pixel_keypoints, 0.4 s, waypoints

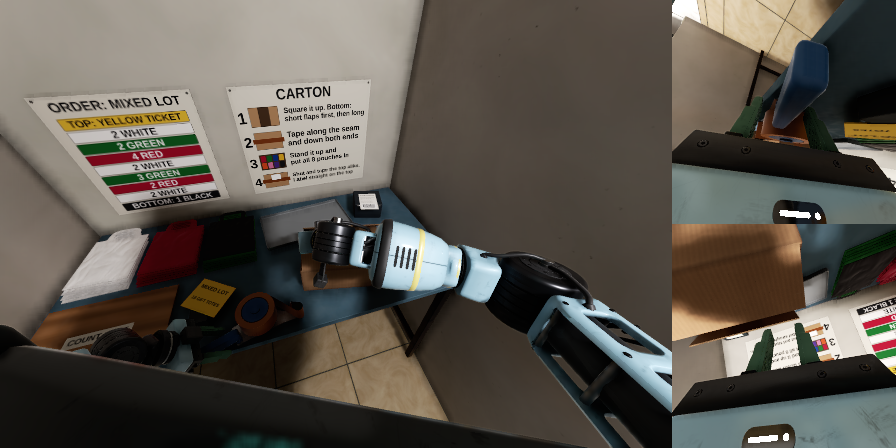R -49 39 603, -22 2 98, -97 7 -22, 30. L -297 308 583, 53 33 78, -57 -54 62, 58. Base. Head 9 41. Camera 649, 0 -75 -66

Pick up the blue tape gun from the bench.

R488524500 L338685514383658512392697513 B500500500 E501500
